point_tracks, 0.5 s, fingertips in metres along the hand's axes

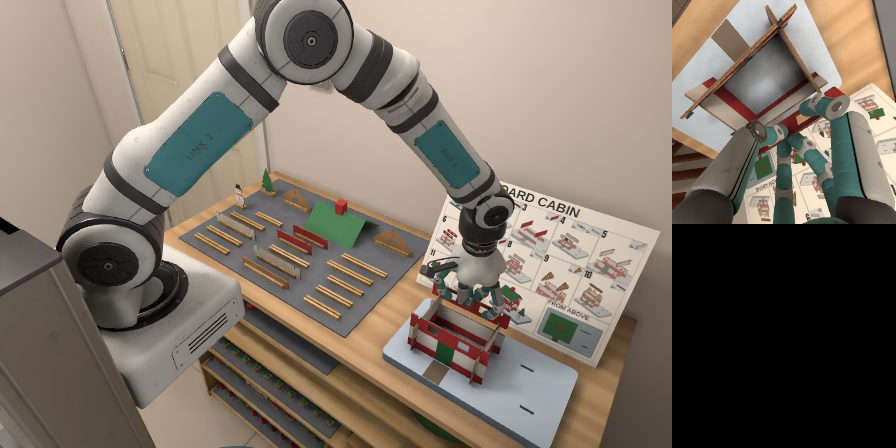R 271 151 885, 10 75 66, 63 -56 54, 2, tips 0 -6 145, 41 -13 147, 7 8 146, -6 9 146, -41 -13 147. Base. Camera 1577, -1 -81 -59
0: (476.1, 256.5, 0.806)
1: (466.8, 301.4, 0.879)
2: (471.9, 294.4, 0.890)
3 thumb: (0.000, -0.006, 0.145)
4 index: (0.041, -0.013, 0.147)
5 middle: (0.007, 0.008, 0.146)
6 ring: (-0.006, 0.009, 0.146)
7 little: (-0.041, -0.013, 0.147)
base: (0.000, 0.000, 0.000)

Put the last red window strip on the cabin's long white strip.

0: (474.7, 262.0, 0.813)
1: (465.9, 305.7, 0.887)
2: (470.6, 299.3, 0.898)
3 thumb: (0.000, 0.004, 0.139)
4 index: (0.040, -0.013, 0.147)
5 middle: (0.001, 0.001, 0.141)
6 ring: (-0.001, 0.003, 0.142)
7 little: (-0.040, -0.013, 0.147)
